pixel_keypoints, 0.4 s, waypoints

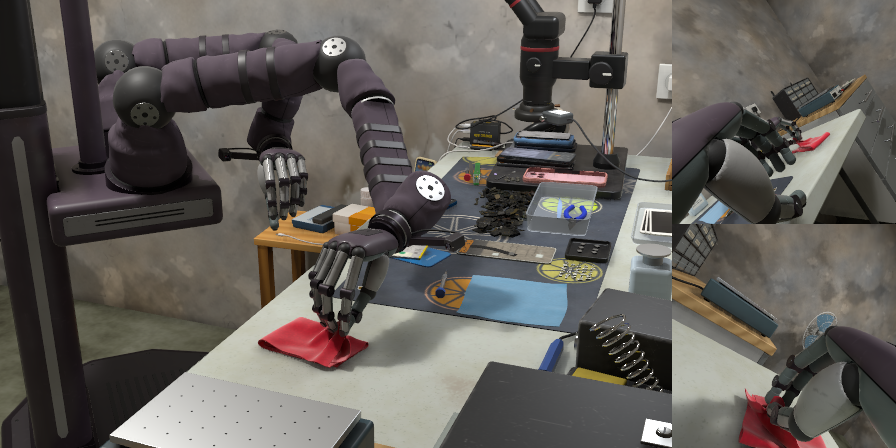R 9 134 1167, -33 92 -21, -52 -36 -78, 0, tips 14 34 140, 22 44 142, 4 44 141, -13 42 136, -28 44 120. L -103 -12 1476, 9 92 -38, -16 39 91, 30, tips 15 -20 140, 21 -65 141, 4 -65 141, -13 -65 136, -27 -68 121. Camera 564, -3 -94 -34

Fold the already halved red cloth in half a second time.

R542534512515658508508650508t502518495i497489495m501495497r500500500l500500500 L434394500t500499500i500500500m500500500r500500500l500500500
